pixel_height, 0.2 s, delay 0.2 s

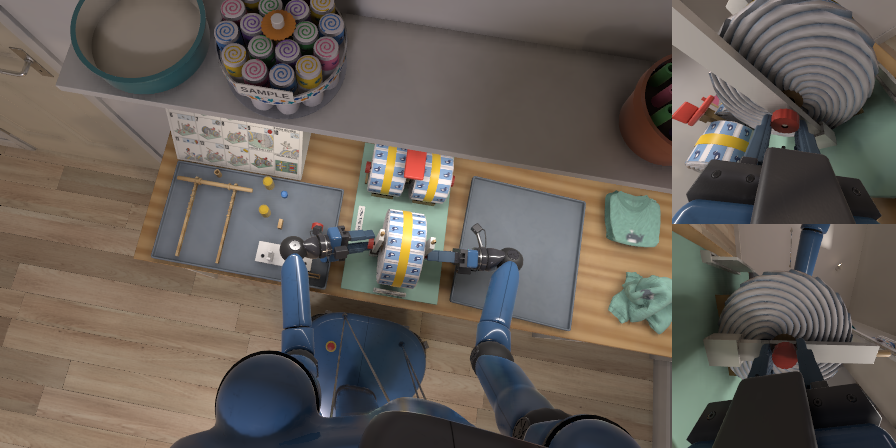R 271 1186 176, -100 3 7, -4 -98 -21, 35. L 95 1193 222, 96 24 16, -10 79 -60, 35. Base. Camera 1312, 0 98 22, 100 0 0

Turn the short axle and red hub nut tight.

R430254128472500506493 L367239120511500499494 B500500500
